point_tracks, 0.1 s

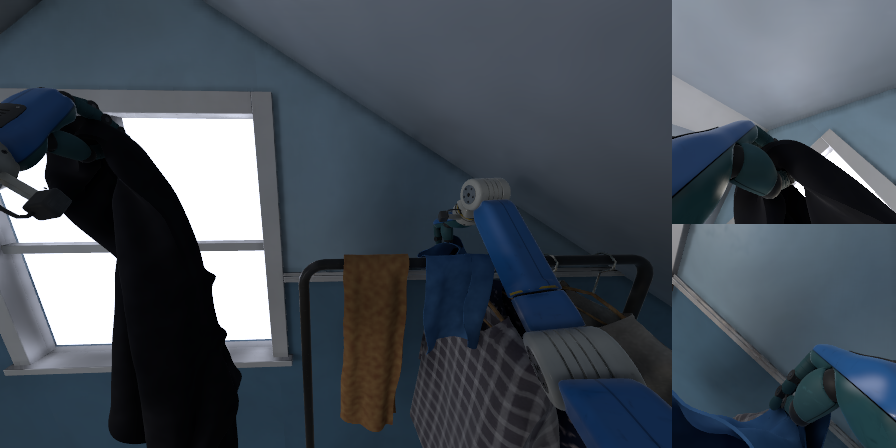R 306 80 659, 0 94 35, -4 -35 94, 0, tips 7 49 117, 19 34 118, 4 61 124. L -343 -124 348, -4 -1 100, 1 100 1, 2, tips 16 -43 122, 23 -58 127, 5 -62 125. Base. Head -3 14. Camera 1704, 0 -97 -25
0: (446.2, 211.2, 0.617)
1: (440.6, 251.8, 0.650)
2: (437.3, 248.6, 0.668)
3: (0.007, 0.049, 0.117)
4: (0.019, 0.034, 0.118)
5: (0.004, 0.061, 0.124)
10: (3.5, 102.7, 0.228)
11: (114.3, 150.3, 0.348)
12: (114.0, 136.1, 0.348)
13: (0.016, -0.043, 0.122)
14: (0.023, -0.058, 0.127)
15: (0.005, -0.062, 0.125)
base: (0.000, 0.000, 0.000)
head: (-0.052, 0.249)

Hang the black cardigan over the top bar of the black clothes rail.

0: (446.4, 211.2, 0.616)
1: (440.7, 251.8, 0.649)
2: (437.5, 248.6, 0.668)
3: (0.018, 0.064, 0.110)
4: (0.018, 0.027, 0.114)
5: (0.005, 0.053, 0.121)
10: (2.8, 101.9, 0.228)
11: (114.1, 149.0, 0.348)
12: (113.8, 136.1, 0.347)
13: (0.020, -0.072, 0.106)
14: (0.019, -0.029, 0.112)
15: (0.005, -0.052, 0.120)
